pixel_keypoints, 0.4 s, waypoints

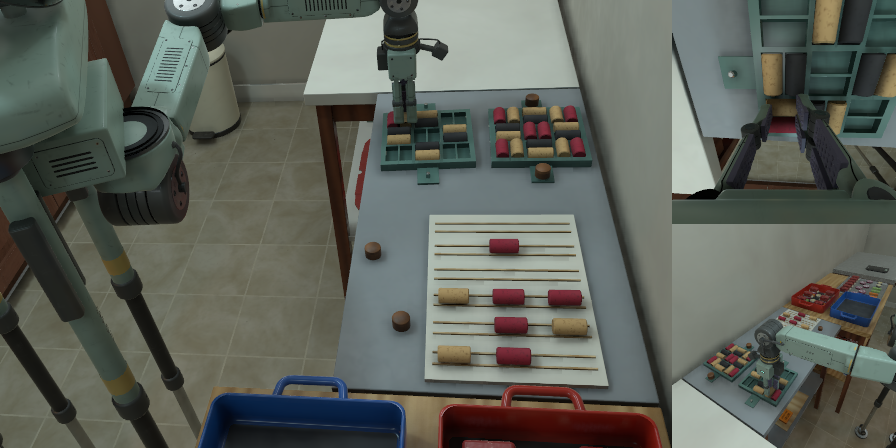R 139 -231 1364, 12 72 68, -8 69 -72, 29. Base. Camera 795, -11 -74 -66

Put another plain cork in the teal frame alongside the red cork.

R566235469572302477567334463 B500500500
